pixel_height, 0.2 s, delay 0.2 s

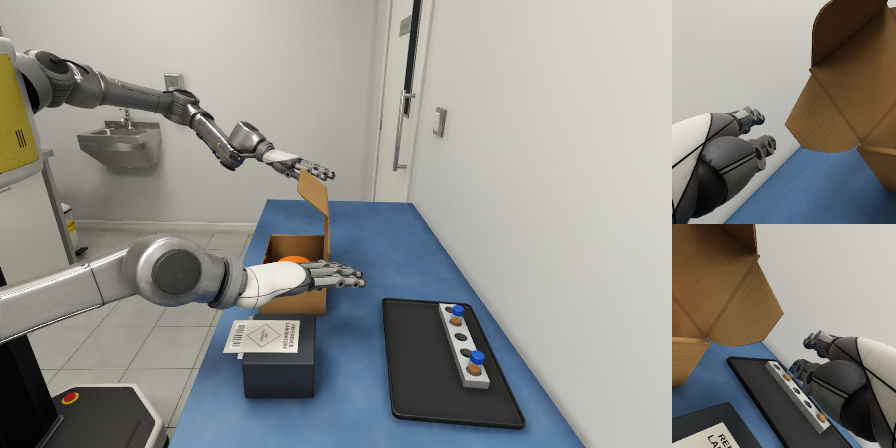R -42 362 448, 31 93 20, 79 -36 49, 39, tips 30 105 101, 29 155 104, 5 166 110, -19 157 105. L -94 329 955, 38 91 -16, -85 41 34, 40, tips 30 -105 101, 29 -155 105, 4 -166 110, -19 -156 105. Base. Camera 480, 2 40 92, 100 -4 0

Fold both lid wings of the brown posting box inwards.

R335308115499502499501t500500500m500500500r500500500 L321204121501506504500t500500500i500500500r500499499 B500500500
